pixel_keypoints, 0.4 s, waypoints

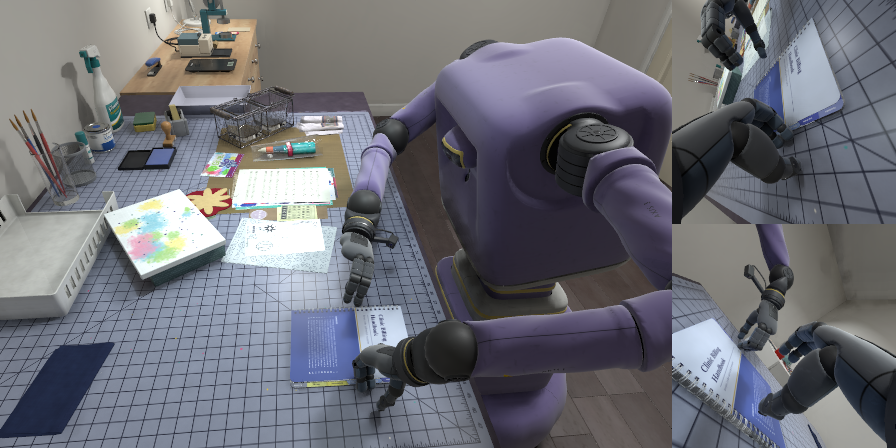R 28 129 783, -31 95 -9, 8 -6 -99, 62, tips 17 1 106, 26 79 107, 7 79 107. L 61 268 683, -26 89 38, 55 46 -70, 24, tips 17 -20 106, 26 -60 106, 7 -60 106. Camera 646, 2 -79 -61

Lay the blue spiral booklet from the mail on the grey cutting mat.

R532522508511607514515618523t500501500i500500500m500500500 L558657507545762504526729509t500501500i500497501m500498501
